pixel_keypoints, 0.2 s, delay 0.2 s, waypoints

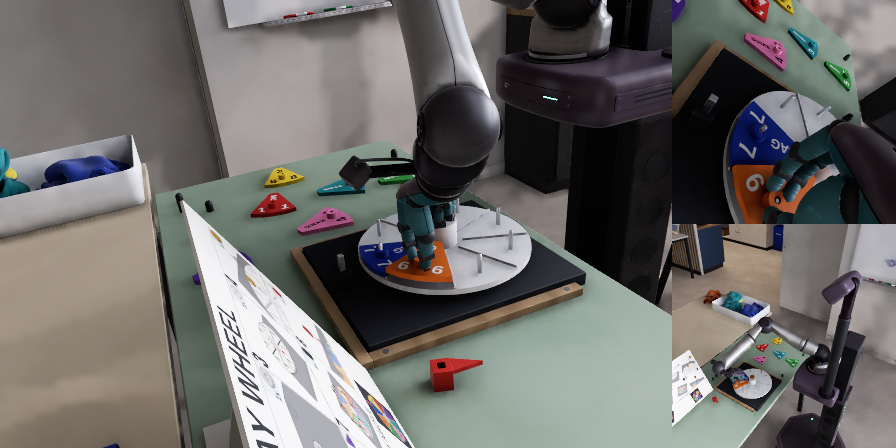R 112 40 719, 14 87 47, -17 -44 88, 10, tips 15 32 124, 23 58 125, 6 58 125, -10 43 56, -22 41 51. Base. Camera 448, -12 -89 -45

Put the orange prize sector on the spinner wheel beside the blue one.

R578432508586561514582550501t502510497i499495498m501494497r500499500l501498502 B500500500
